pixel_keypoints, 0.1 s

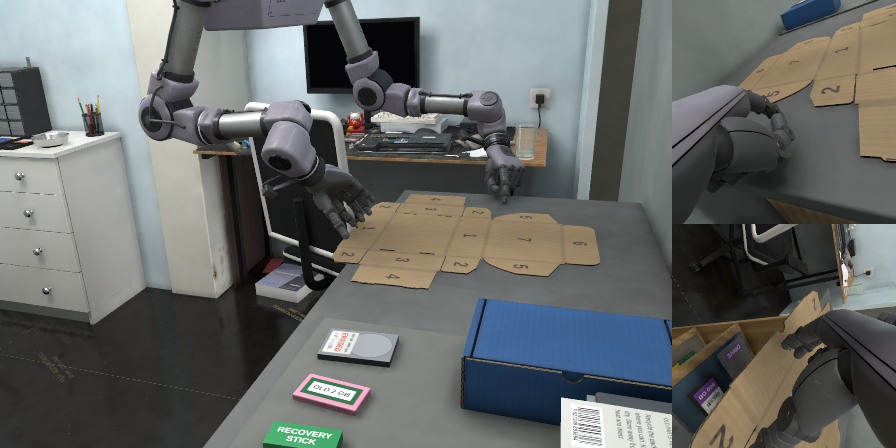R 30 4 1196, 57 82 8, 22 -24 94, 96, tips 15 -12 123, 26 106 124, 5 106 125, -16 106 122, -40 102 103. L 388 -61 1444, -15 99 8, -27 -11 96, 0, tips 33 -78 95, 26 -110 121, 5 -40 64, -11 -38 59, -27 -36 54. Base. Camera 1297, -5 -94 -34

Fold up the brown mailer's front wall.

R480438504508523504519500504t500500500i500500500r500500500 L665389500655461500659462500t500500500i500500500m500500500r500500500l500500500 B500500500
